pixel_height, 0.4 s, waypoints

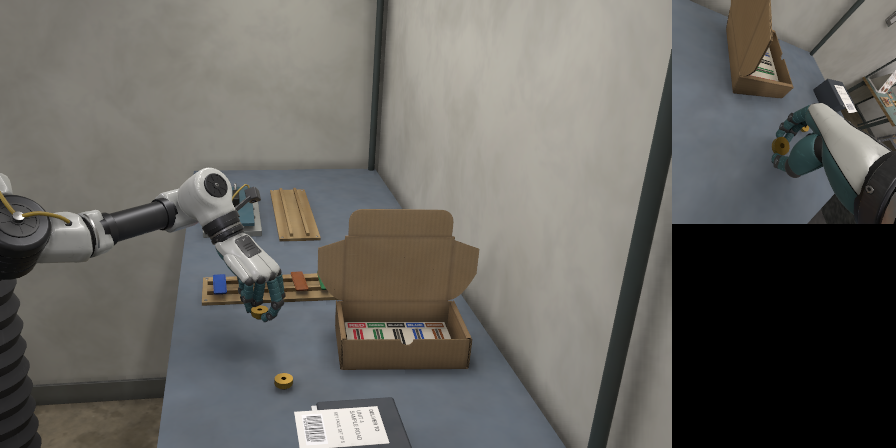R -113 582 1046, 0 100 0, 83 0 -56, 24, tips 15 26 124, 24 65 125, 6 66 125, -10 42 58, -22 41 53. Base. Camera 652, 1 37 93, 100 -3 0

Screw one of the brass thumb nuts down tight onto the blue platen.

R253275090500457501484t502517495i498492497m500493497r500501500l500501500 B500500500
